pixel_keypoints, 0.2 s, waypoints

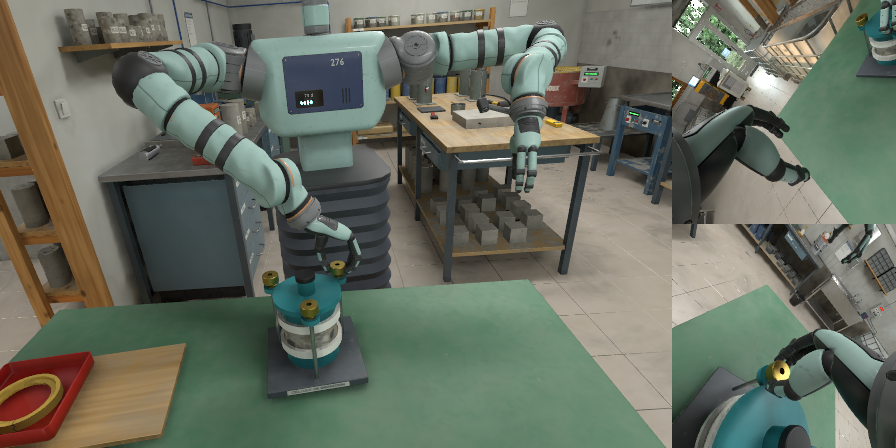R 3 81 775, 5 91 41, 100 -4 -3, 23, tips 12 21 104, 20 56 105, 5 56 105. L 345 -83 773, 7 90 42, 18 -43 89, 56, tips 13 -5 105, 21 -73 106, 6 -73 105. Base. Camera 574, -7 -91 -42

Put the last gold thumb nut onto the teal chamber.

R498474501497558512507564493t503509498i499496499m500495499 L690336500678423503688444497t500500500i500500500m500500500 B500500500
